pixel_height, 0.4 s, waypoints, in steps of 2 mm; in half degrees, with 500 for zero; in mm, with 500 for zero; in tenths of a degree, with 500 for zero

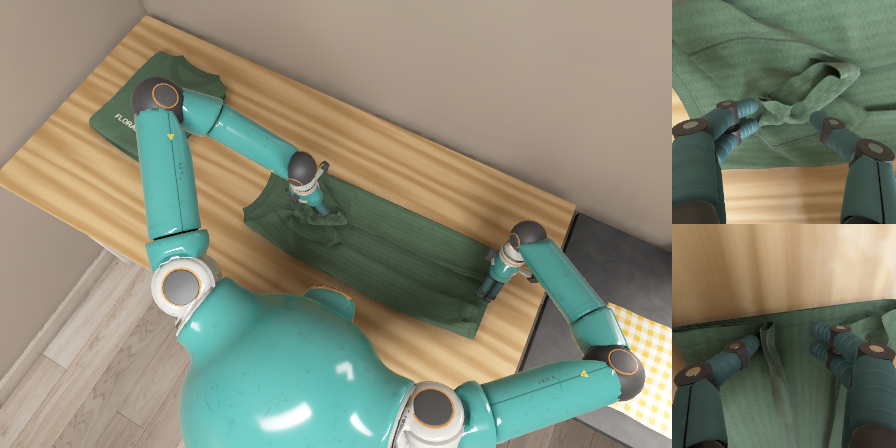R 390 1128 309, -8 98 -16, -48 -17 -86, 50, tips 0 -34 146, 12 33 147, -12 33 147. L -64 1080 504, 4 99 10, 76 3 -65, 51, tips 0 35 146, 12 -33 147, -12 -33 147. Base. Camera 1958, 0 92 39, 100 0 0

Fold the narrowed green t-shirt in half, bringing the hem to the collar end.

R481296419501500499501t500499500i500500500m500500500 L318194448493463501501t500501500i500499500m500499500 B500500500
